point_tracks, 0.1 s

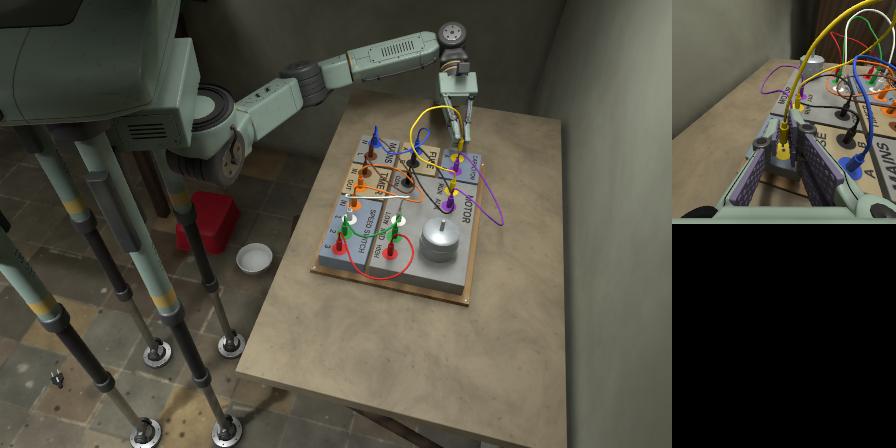R 274 -193 1148, 2 95 -31, -100 2 -1, 11. Base. Camera 845, 0 -65 -76
0: (455.1, 87.7, 1.185)
1: (466.9, 135.1, 1.148)
2: (452.9, 135.3, 1.148)
base: (0.000, 0.000, 0.000)

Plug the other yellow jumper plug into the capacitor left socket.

0: (455.1, 87.5, 1.185)
1: (464.5, 135.0, 1.147)
2: (455.4, 135.1, 1.147)
